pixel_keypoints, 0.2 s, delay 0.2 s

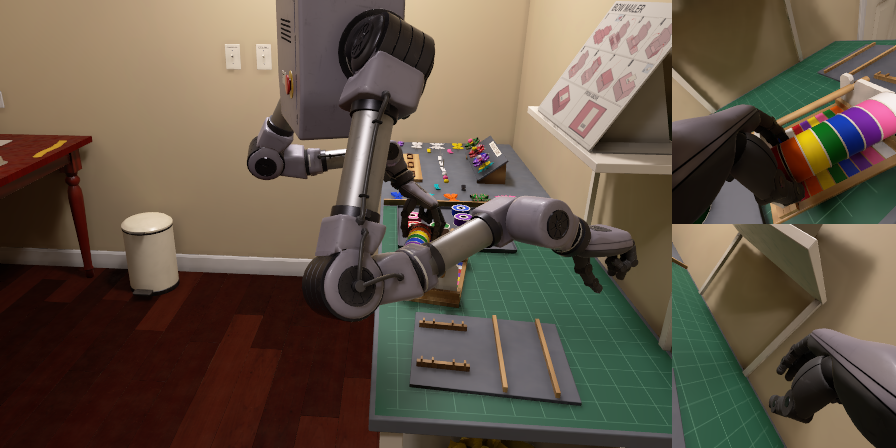R 464 93 977, 41 80 43, 80 -55 25, 30, tips 15 24 124, 22 69 125, 5 69 126, -11 40 66, -27 38 59. L 221 27 1491, -7 99 15, -96 -11 26, 58, tips 15 -9 125, 24 -83 125, 5 -82 126, -12 -42 56, -28 -40 51. Base. Camera 670, 0 -93 -38

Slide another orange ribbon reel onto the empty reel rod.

R752495500t500500501i500500500r500500499l500500500 L593422496573487504606493499t500507500i501493500m500492500r500502505l500502504 B500500500
